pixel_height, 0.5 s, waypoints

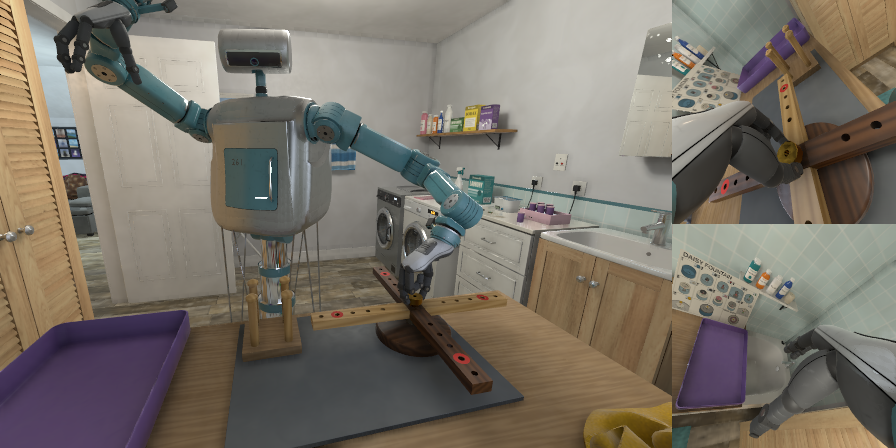R -449 -139 643, 0 100 0, -35 0 -94, 96, tips 15 -12 123, 21 106 124, 4 106 125. L 180 330 616, -1 100 0, 87 1 48, 16, tips 16 -25 124, 15 -69 125, 7 -44 67. Base. Camera 431, 0 25 97, 100 0 0

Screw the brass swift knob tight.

R107071570500500500500 L413296101500619500485t500483495i503520494m500499496 B500500500
